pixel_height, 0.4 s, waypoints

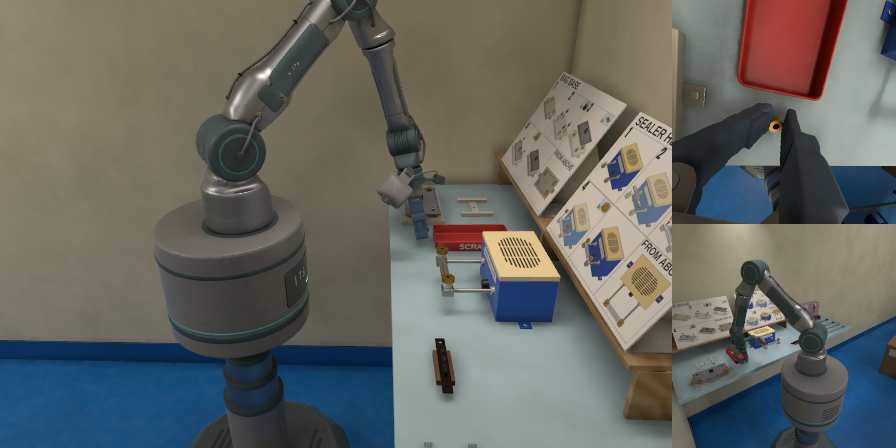R 197 613 1196, 17 96 -23, -16 -21 -96, 15. Base. Camera 644, -2 43 90, 100 5 0

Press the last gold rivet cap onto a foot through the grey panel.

R419232034498502466497 B500500500
